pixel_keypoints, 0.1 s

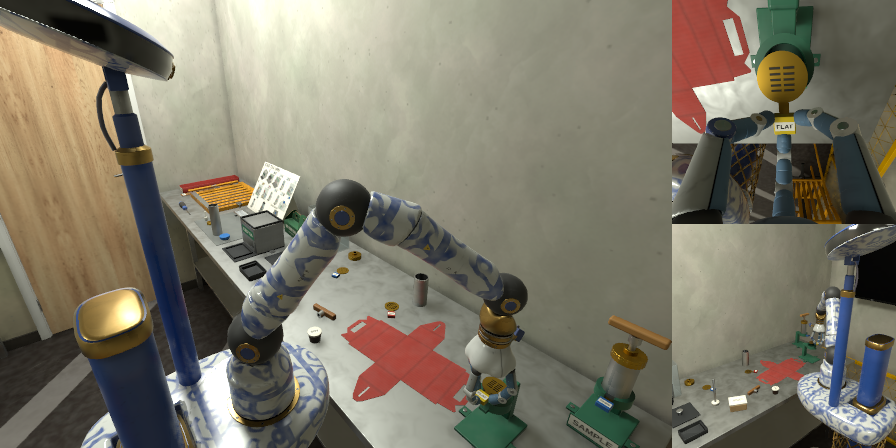R 302 353 744, 1 91 42, 8 42 -91, 23, tips 0 -20 146, 19 10 146, -14 9 145. Base. Camera 789, -2 -91 -40

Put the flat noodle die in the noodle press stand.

R652692508641748499646765518t501516493i483486489m509494495 B500500500
